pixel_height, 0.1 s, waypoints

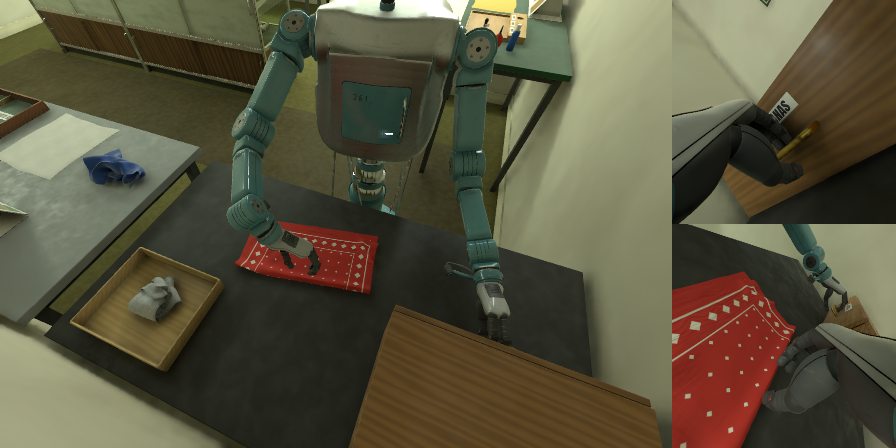R -98 724 397, 0 99 -13, 98 -3 -20, 41, tips 15 19 125, 21 74 126, 4 75 125. L 345 710 189, -5 64 -77, 5 77 64, 31, tips 15 -24 125, 21 -70 126, 4 -70 126. Base. Camera 781, 0 80 60, 100 0 0

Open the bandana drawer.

R300265057500500500499t500500500i500500500m500499500 L488343071500500500495t500496500i500504500m500504500 B501500500
